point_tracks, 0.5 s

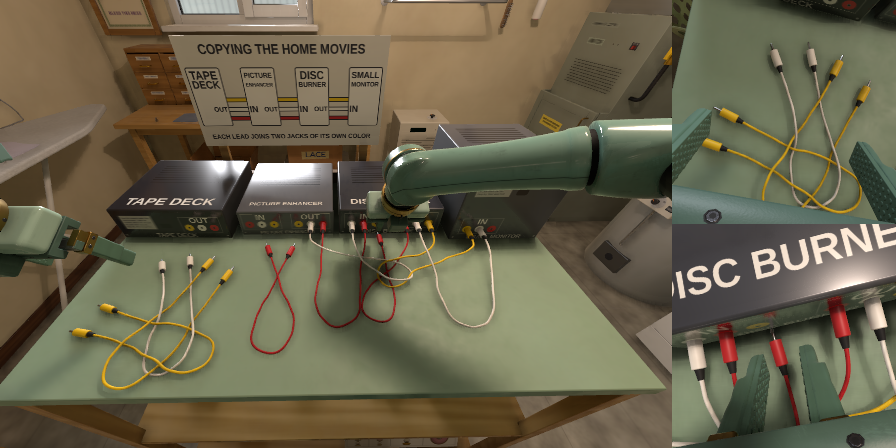R 116 3 583, 1 37 93, 100 -1 -1, 26. L -366 48 372, 1 39 92, 100 0 -1, 110. Base. Head 0 41. Camera 453, 0 -75 -66
0: (397.4, 200.4, 0.471)
1: (376.1, 224.4, 0.583)
2: (396.2, 224.1, 0.582)
10: (-24.1, 224.2, 0.262)
11: (127.6, 256.1, 0.371)
12: (38.9, 256.0, 0.373)
base: (0.000, 0.000, 0.000)
head: (0.000, 0.722)

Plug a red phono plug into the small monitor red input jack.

0: (395.3, 203.2, 0.477)
1: (375.0, 226.5, 0.588)
2: (393.1, 226.1, 0.588)
10: (-24.2, 224.2, 0.261)
11: (127.7, 256.1, 0.371)
12: (38.9, 256.0, 0.372)
